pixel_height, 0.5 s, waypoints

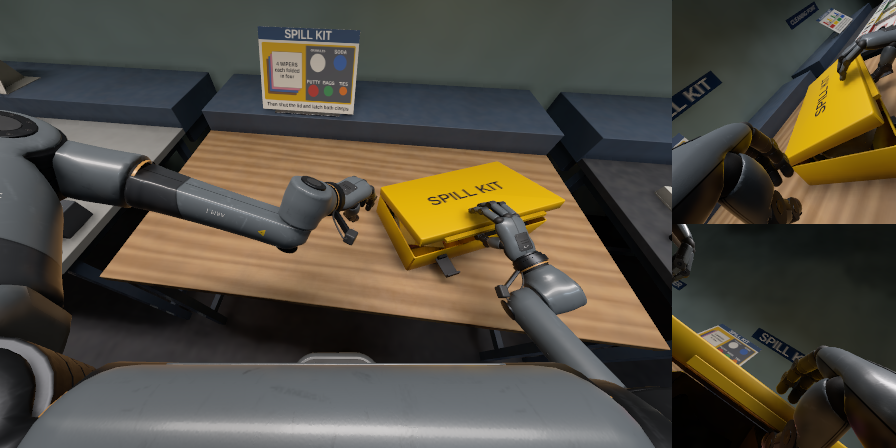R 380 494 353, -23 58 78, -16 -82 55, 44, tips 17 16 123, 26 77 125, 6 77 125, -15 77 121. L 62 444 350, 17 96 21, -64 27 -72, 23, tips 17 -27 123, 25 -67 124, 6 -67 124, -13 -40 67. Base. Head 0 55. Camera 655, 0 82 57, 100 0 0

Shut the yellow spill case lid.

R475223157501500500498t500501500i500499500m500500500r500500500 L359210212500500500501t500501500i500500500m500500500r500500500 B500500500
